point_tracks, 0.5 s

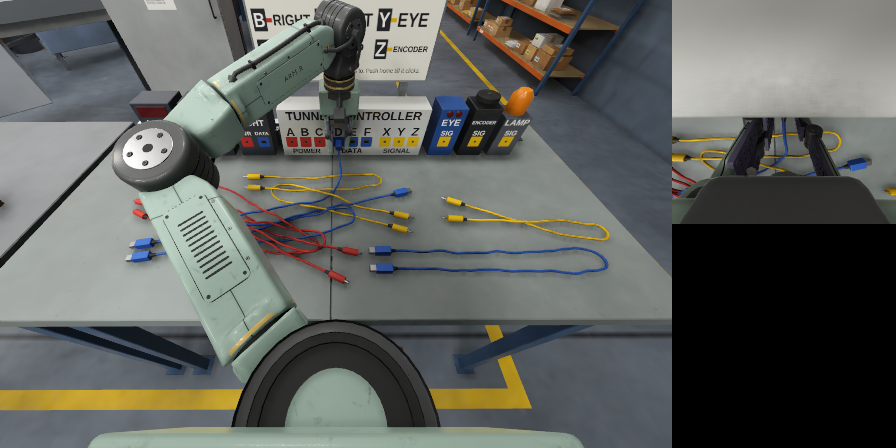R 7 -212 632, 0 52 85, 100 0 0, 27. Base. Head 0 52. Camera 428, 0 -62 -78
0: (338.1, 96.7, 0.529)
1: (328.7, 141.3, 0.632)
2: (346.9, 141.2, 0.631)
base: (0.000, 0.000, 0.000)
head: (0.000, 0.902)

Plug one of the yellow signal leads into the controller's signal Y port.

0: (317.8, 84.5, 0.479)
1: (309.9, 136.3, 0.578)
2: (329.3, 133.8, 0.585)
